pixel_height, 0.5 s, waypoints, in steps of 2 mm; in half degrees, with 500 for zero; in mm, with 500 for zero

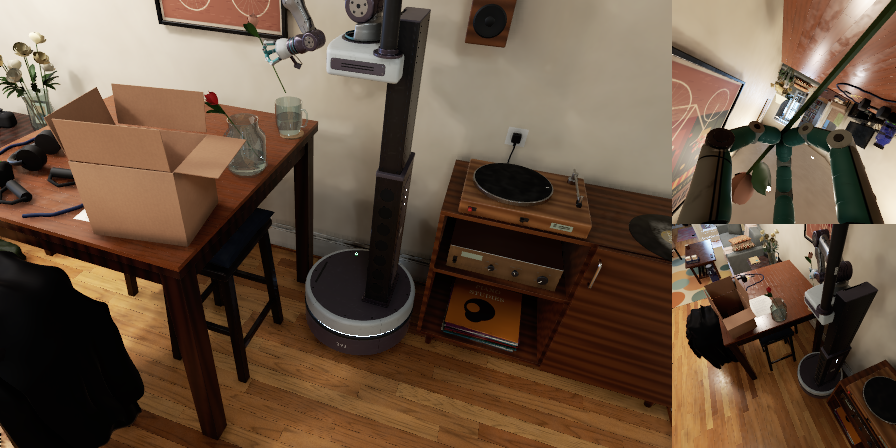R -251 515 1776, -82 36 45, -48 -1 -88, 1, tips 0 -11 111, 5 3 110, -5 3 111. Camera 1729, 2 59 81, 100 -3 0

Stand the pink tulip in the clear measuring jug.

R273074570497499494499t500504498i496497497m506497496
